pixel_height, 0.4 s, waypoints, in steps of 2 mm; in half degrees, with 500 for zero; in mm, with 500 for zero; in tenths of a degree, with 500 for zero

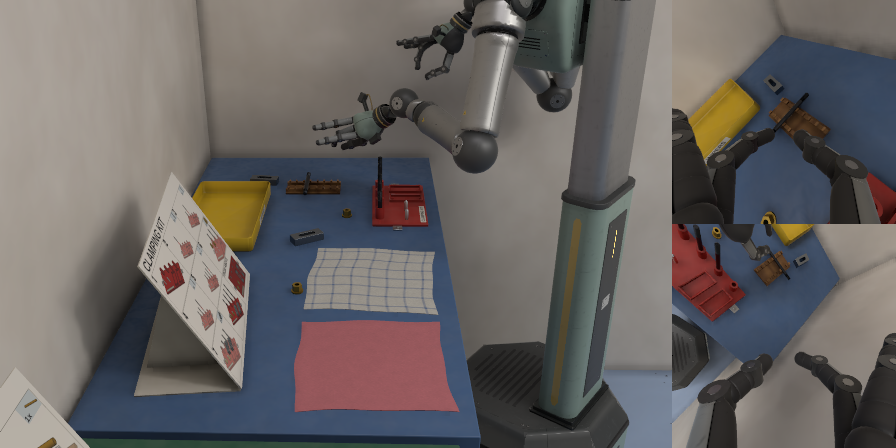R 243 542 2139, -59 80 7, -62 -51 60, 24, tips 0 -22 145, 23 103 129, 0 20 147, -23 100 131. L 1 707 1980, -71 60 37, 68 43 59, 20, tips 0 20 145, 23 -102 130, 0 -18 146, -23 -103 129. Base. Camera 1699, -1 43 90, 100 2 0

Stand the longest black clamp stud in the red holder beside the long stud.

R423068578500500500501t500500500i500500500m500500500r500503497 L324161463452508479499t500499500i500498499m500500501r500500500 B500500500
